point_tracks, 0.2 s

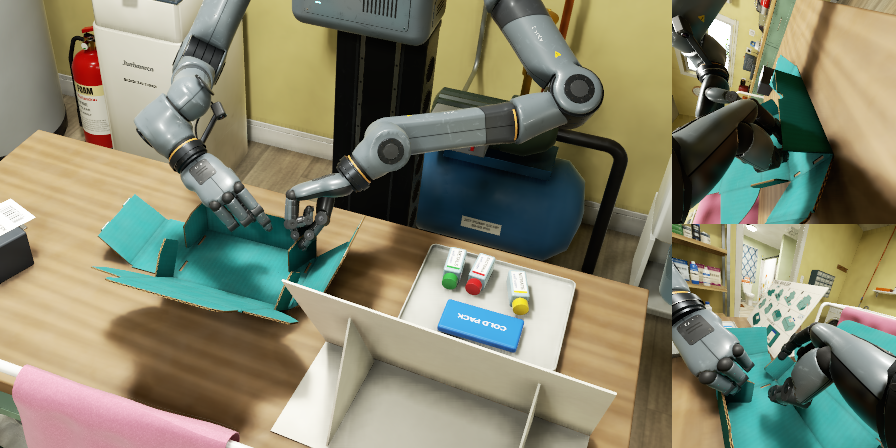R -132 -5 1374, 53 70 48, 36 32 -88, 27, tips 17 17 124, 26 76 125, 6 43 74, -13 40 67. L -62 29 1436, -24 96 15, 97 25 -1, 0, tips 9 -41 122, 24 -47 122, 6 -45 63, -14 -43 57. Base. Camera 1001, 3 -77 -64
0: (210.3, 166.1, 1.317)
1: (250.3, 215.6, 1.394)
2: (258.3, 224.6, 1.353)
3: (0.017, 0.017, 0.124)
4: (0.026, 0.076, 0.125)
5: (0.006, 0.043, 0.074)
6: (-0.013, 0.040, 0.067)
10: (315.6, 172.2, 1.418)
11: (304.6, 241.6, 1.436)
12: (293.3, 238.7, 1.436)
13: (0.009, -0.041, 0.122)
14: (0.024, -0.047, 0.122)
15: (0.006, -0.045, 0.063)
16: (-0.014, -0.043, 0.057)
base: (0.000, 0.000, 0.000)

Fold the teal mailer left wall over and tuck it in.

0: (192.7, 163.8, 1.321)
1: (240.3, 207.9, 1.399)
2: (245.2, 220.1, 1.353)
3: (0.017, 0.011, 0.124)
4: (0.027, 0.082, 0.125)
5: (0.006, 0.043, 0.075)
10: (314.5, 178.1, 1.424)
11: (304.5, 247.2, 1.442)
12: (293.2, 244.5, 1.443)
13: (0.020, -0.066, 0.111)
14: (0.023, -0.027, 0.110)
16: (-0.013, -0.043, 0.057)
